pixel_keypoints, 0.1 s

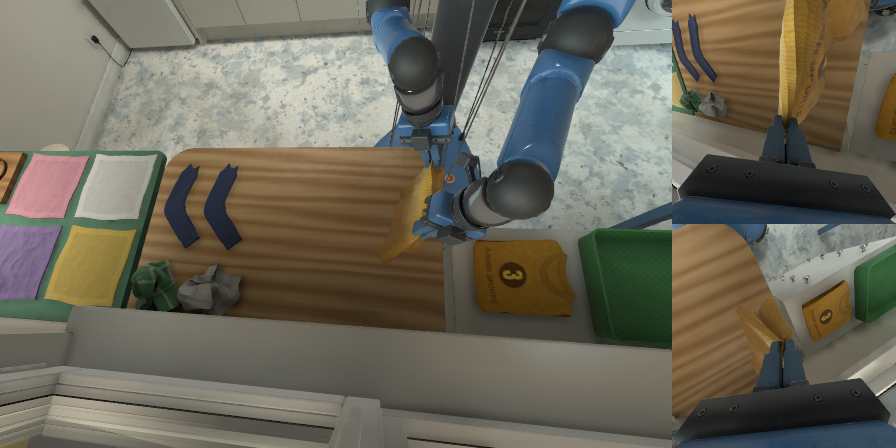R 207 -136 641, 39 51 77, 85 12 -51, 8. L 170 10 597, -30 24 92, 92 35 20, 8. Base. Camera 1028, -12 -32 -94

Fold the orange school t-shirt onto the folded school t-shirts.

R584339502588404499598405504 L623483502589511503574503501 B502541456
